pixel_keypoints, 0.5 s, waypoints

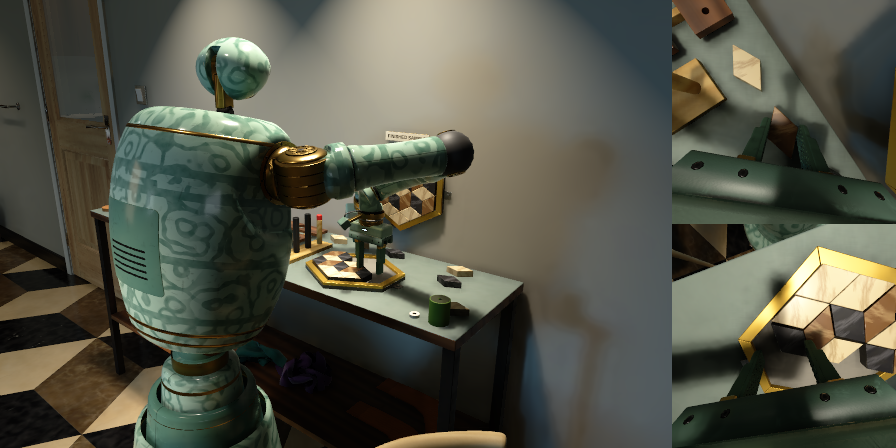R 89 112 1343, 0 96 29, -73 -20 66, 56. L 83 43 1599, -3 78 63, 100 -2 6, 37. Base. Camera 1305, 0 -96 -29

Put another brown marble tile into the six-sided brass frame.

R581502450587578444571562459 L523472438537523429522520446 B500500500
